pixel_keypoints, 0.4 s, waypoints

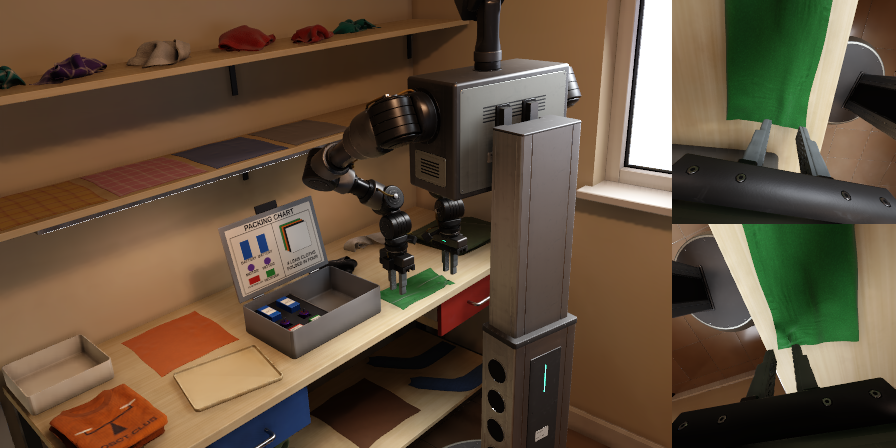R 368 145 2068, 7 93 37, -60 -25 76, 22. L 190 197 1966, 7 93 36, 59 26 -77, 34. Base. Camera 1746, -7 -93 -36

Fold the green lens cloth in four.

R609510505618563506600559503 L553508482557569477552556486 B500500500
